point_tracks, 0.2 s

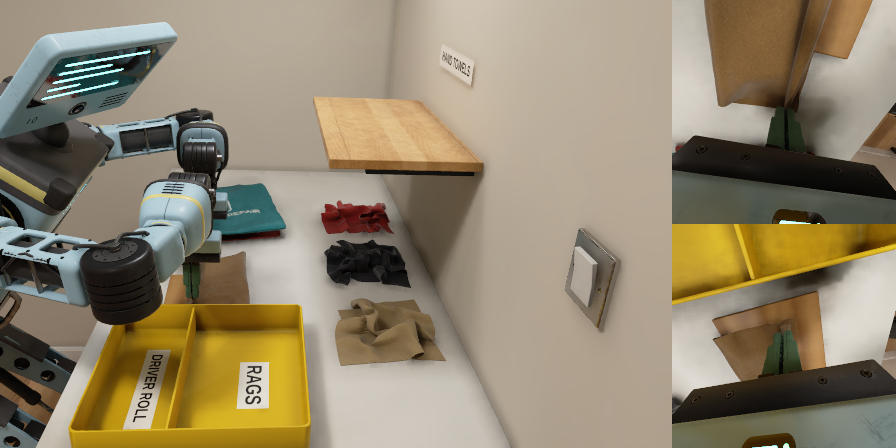R -283 131 1200, -7 91 40, -99 -2 -12, 2. L -305 47 1399, -6 91 41, -99 -1 -11, 2. Base. Camera 661, 5 -92 -40
0: (189.5, 234.2, 1.152)
1: (197.0, 289.4, 1.202)
2: (185.7, 289.3, 1.199)
10: (200.5, 194.9, 1.351)
11: (197.3, 243.4, 1.398)
12: (207.1, 243.5, 1.401)
base: (0.000, 0.000, 0.000)

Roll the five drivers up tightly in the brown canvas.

0: (188.3, 235.6, 1.152)
1: (195.7, 290.9, 1.201)
2: (185.3, 290.9, 1.199)
10: (199.9, 196.5, 1.352)
11: (196.1, 245.0, 1.400)
12: (207.1, 245.1, 1.402)
